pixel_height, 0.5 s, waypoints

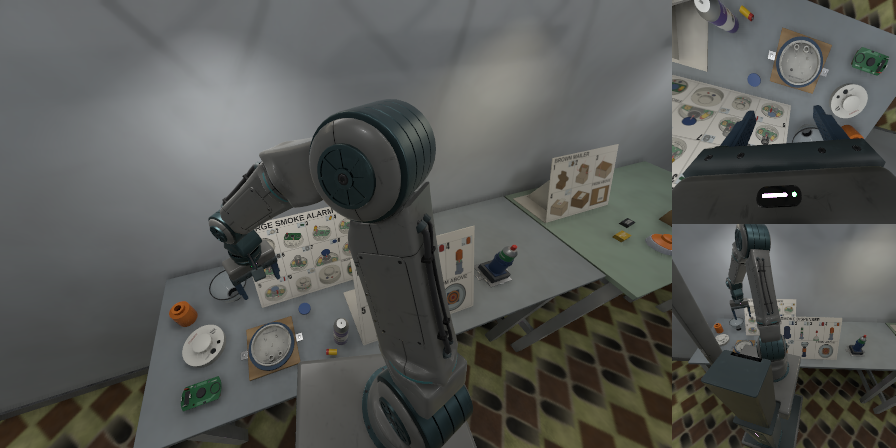R -200 562 325, 4 100 -5, -77 0 -64, 83. Base. Camera 806, 0 72 70, 100 0 0

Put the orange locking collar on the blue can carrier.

R194291197503448505500 B500500500
